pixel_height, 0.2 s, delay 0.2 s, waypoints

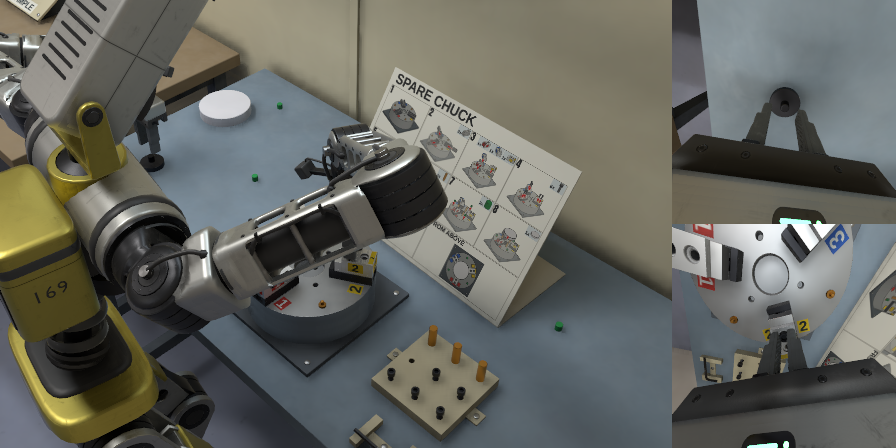R 19 889 906, 0 100 0, 29 0 96, 10. L -402 974 1313, -1 100 0, 70 0 -72, 34. Base. Camera 1032, 0 68 74, 100 1 0

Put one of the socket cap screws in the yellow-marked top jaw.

R351246143500534501490 L148141058 B500500500
